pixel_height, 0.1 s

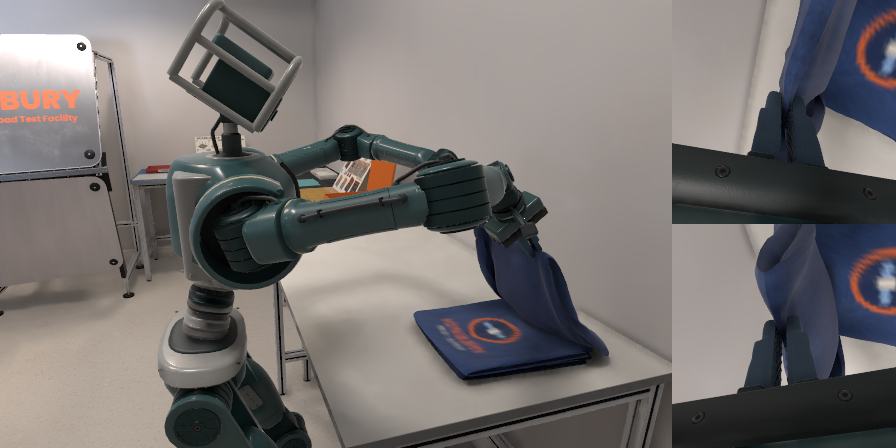R 415 311 858, 58 76 28, -75 64 -16, 7. L 382 309 1006, 66 75 7, -72 65 -23, 7. Base. Camera 581, 0 28 96, 100 1 0

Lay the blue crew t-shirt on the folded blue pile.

R525254259498500503498 L485232260499500504501 B500500500
